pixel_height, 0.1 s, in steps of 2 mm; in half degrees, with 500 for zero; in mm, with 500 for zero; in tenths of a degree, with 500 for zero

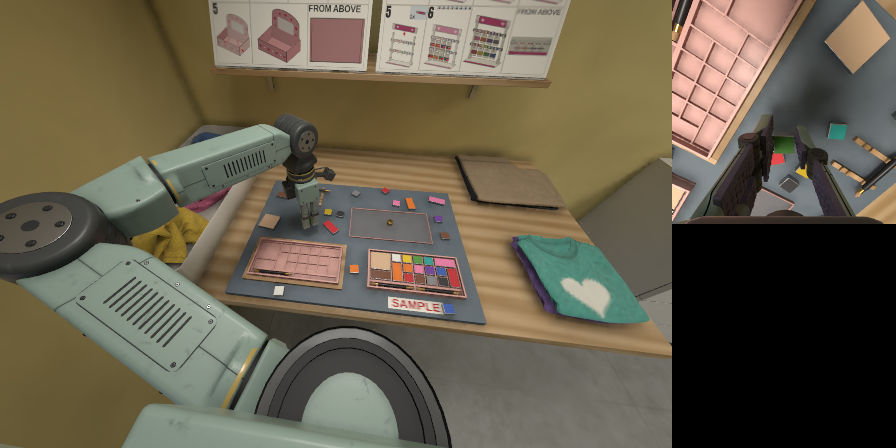R -80 473 428, 1 100 0, -45 0 89, 23. Base. Camera 1344, 0 76 65, 100 0 0

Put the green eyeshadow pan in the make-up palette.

R305223436500467500477 B500500500
